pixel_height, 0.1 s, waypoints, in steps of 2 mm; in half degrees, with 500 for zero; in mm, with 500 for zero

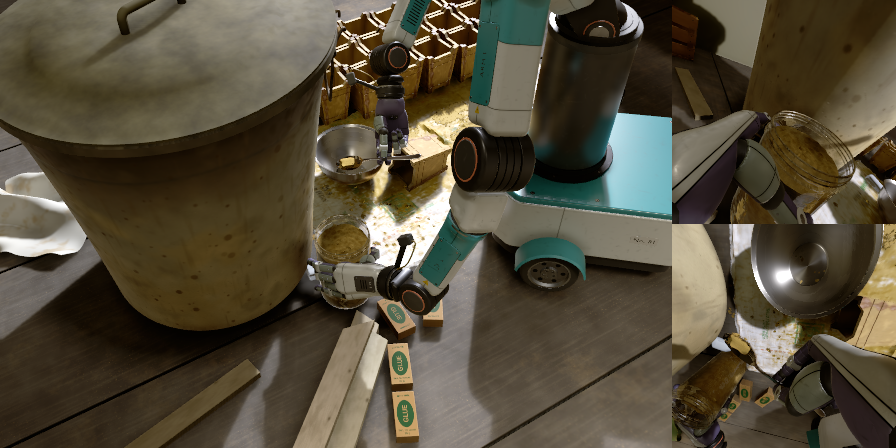R 60 1023 1168, -5 23 -97, 4 97 22, 0, tips 15 41 121, 24 54 121, 6 55 122, -8 29 64, -17 31 56. L -36 1078 933, -24 43 87, 96 0 27, 93, tips 11 16 118, 22 -114 112, 4 -102 122, -12 -97 119, -28 -112 91. Camera 1204, -3 72 69, 100 4 0

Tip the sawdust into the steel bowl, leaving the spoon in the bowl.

R381136076522492491500t502511495i499495498m500495498r500500499l501500501 L341255063500500500500t499497501i500499500m500501500r500504501l500500500
